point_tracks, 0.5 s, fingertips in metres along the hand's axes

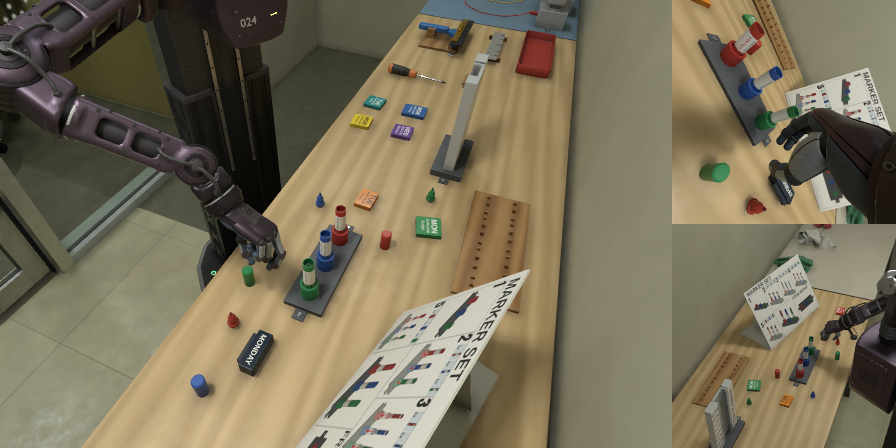R -136 67 746, -7 87 49, 99 13 -9, 22, tips 13 24 103, 19 59 105, 5 59 104, -8 34 55, -18 33 50. Base. Camera 695, 2 -69 -73
0: (257.1, 200.1, 0.688)
1: (247.3, 258.9, 0.748)
2: (270.3, 262.1, 0.745)
3 thumb: (0.013, 0.024, 0.103)
4 index: (0.019, 0.059, 0.105)
5 middle: (0.005, 0.059, 0.104)
6 ring: (-0.008, 0.034, 0.055)
7 little: (-0.018, 0.033, 0.050)
base: (0.000, 0.000, 0.000)

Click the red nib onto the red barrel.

0: (239.5, 224.6, 0.691)
1: (221.4, 283.2, 0.740)
2: (249.9, 291.3, 0.730)
3 thumb: (0.012, 0.016, 0.104)
4 index: (0.020, 0.063, 0.105)
5 middle: (0.005, 0.063, 0.105)
6 ring: (-0.008, 0.034, 0.056)
